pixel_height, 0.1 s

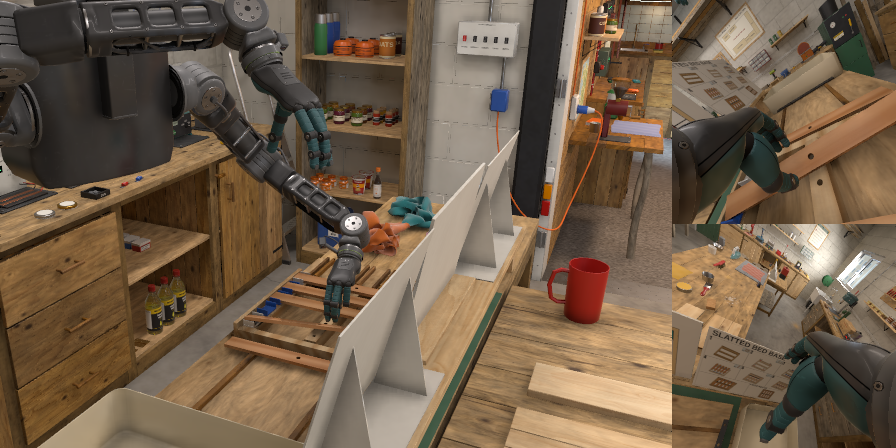R -55 276 1044, 0 100 0, 76 0 -65, 96, tips 15 -12 123, 21 106 124, 4 106 125, -13 107 122. L 9 773 1431, -7 95 -31, 20 32 93, 43, tips 15 -18 125, 24 -76 125, 7 -76 125, -10 -40 66. Base. Camera 866, 1 35 93, 100 -2 0

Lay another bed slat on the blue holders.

R297152590 L333315090499500500500t500500500i500500500r500500500 B500500500
